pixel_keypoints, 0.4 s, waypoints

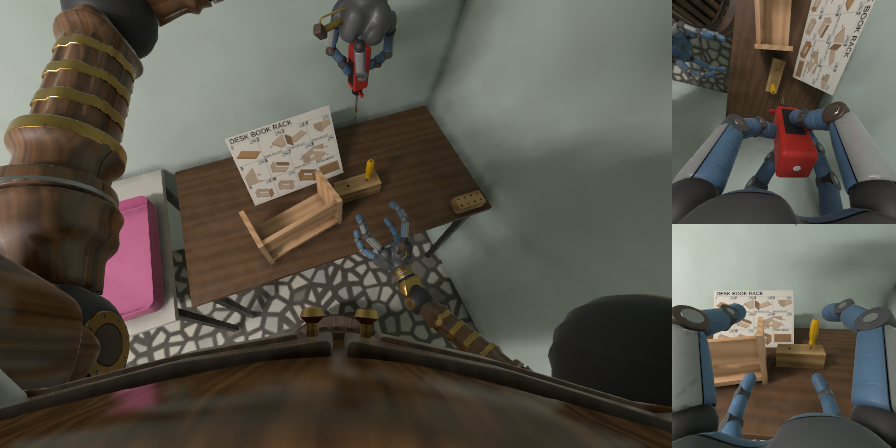R 129 -10 936, -40 -83 39, 65 5 76, 144, tips 0 -82 179, 81 0 179, 0 82 179, -81 0 179. L 54 -376 690, -2 33 94, -99 -14 3, 28, tips 0 24 176, 12 -15 171, -25 -24 175, -34 14 179. Base. Camera 1076, -1 -42 -91

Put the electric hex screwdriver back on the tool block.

R554540501522491501549495501t500500500i500500500m500500500r500500500 L524195501512268501525271501t502470479i476511482m518544469r556493460 B498502501
